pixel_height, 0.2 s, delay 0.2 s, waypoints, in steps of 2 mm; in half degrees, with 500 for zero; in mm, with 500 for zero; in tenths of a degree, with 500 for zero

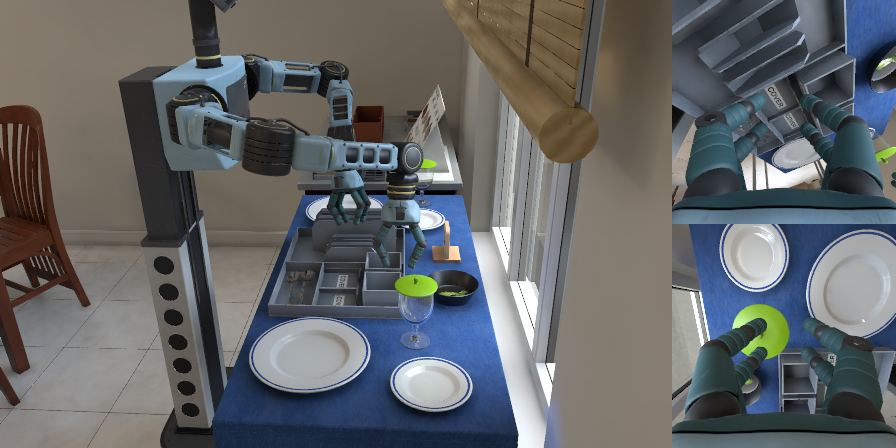R 112 616 1132, -5 96 -27, -99 -2 10, 37, tips 19 -25 132, 19 28 132, -19 28 132, -19 -28 132. L 12 671 1478, 7 96 -28, 84 -21 -50, 35, tips 19 25 131, 19 -27 131, -19 -27 131, -19 27 131. Base. Camera 1591, -2 42 91, 100 4 0

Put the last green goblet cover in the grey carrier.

R416262488503499497492t500503499i500495500m500495500r500505500 L393182485522540480493t500497500i500504500m500505500r500495500 B500500500
